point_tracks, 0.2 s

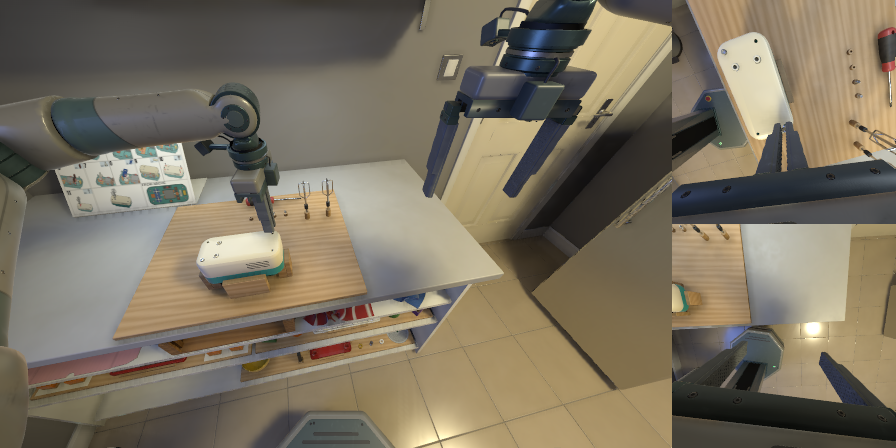R 225 -60 374, 0 73 69, 100 0 0, 128. L -162 2 545, 0 73 69, -2 -69 73, 8. Base. Camera 1407, 0 -73 -69
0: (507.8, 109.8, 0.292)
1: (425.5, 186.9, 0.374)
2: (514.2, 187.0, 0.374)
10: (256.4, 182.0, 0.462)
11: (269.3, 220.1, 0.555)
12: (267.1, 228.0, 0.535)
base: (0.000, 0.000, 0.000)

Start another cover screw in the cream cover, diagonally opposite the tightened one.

0: (507.8, 109.8, 0.292)
1: (425.4, 186.9, 0.374)
2: (514.1, 187.0, 0.374)
10: (257.1, 185.6, 0.469)
11: (269.7, 223.7, 0.558)
12: (268.3, 229.5, 0.544)
